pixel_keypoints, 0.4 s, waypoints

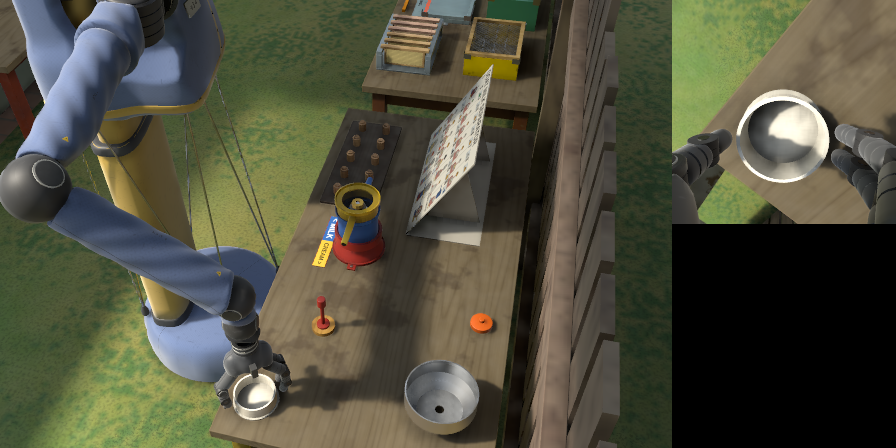R -192 394 1705, 4 71 70, 91 -31 26, 113, tips 0 -70 176, 15 66 178, -15 66 178. Base. Camera 1507, -4 -71 -71

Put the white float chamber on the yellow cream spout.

R412706503395763504442735502t500505500i500490500m500490500 B500500500
